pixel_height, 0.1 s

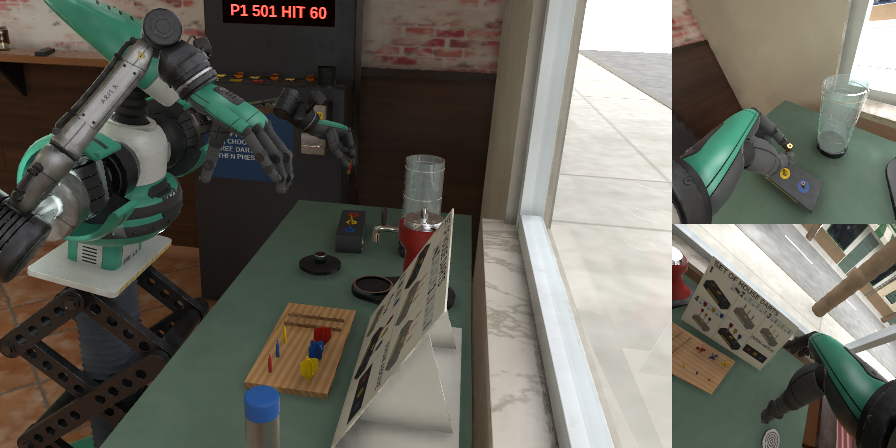R -124 263 857, 0 100 0, 99 0 -16, 96, tips 15 -12 123, 21 106 124, 4 106 125, -13 107 122, -28 104 102. L 46 435 1579, 42 87 -27, -69 12 -71, 0, tips 15 -37 124, 16 -55 126, 7 -44 64, -10 -42 58, -22 -41 52. Base. Camera 669, 1 36 93, 100 -2 0

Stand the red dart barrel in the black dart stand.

R244176406500500500500t500500500 L351162216482489493500t501493498i502507498m500500500r500500500l501501500 B500500500
